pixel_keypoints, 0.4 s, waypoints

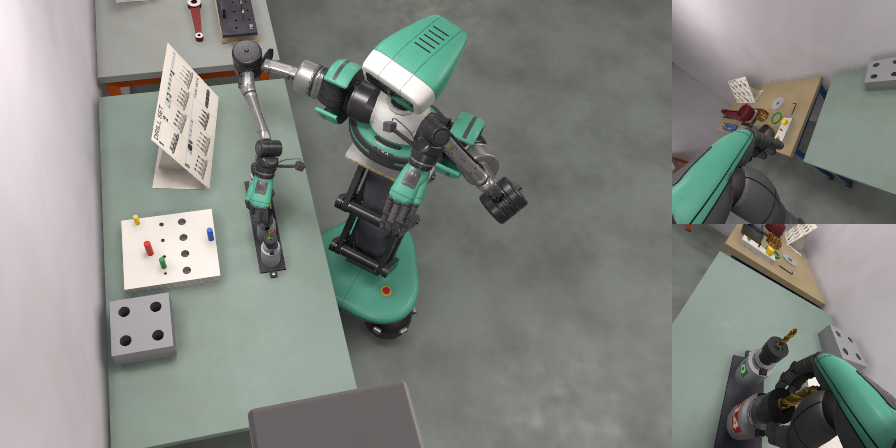R -222 -32 1989, -8 52 85, -22 82 -53, 36, tips 15 20 124, 24 71 126, 6 70 125, -10 40 65, -21 39 58. L 145 -38 1558, -8 52 85, 47 -73 49, 96, tips 15 12 123, 21 -106 124, 4 -106 125, -13 -107 122, -28 -104 102. Base. Camera 1834, 8 -52 -85

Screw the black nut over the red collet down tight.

R428451500433476498425490503t501514497i499492498m500495499r500500496l501501496 L566433500 B500500500
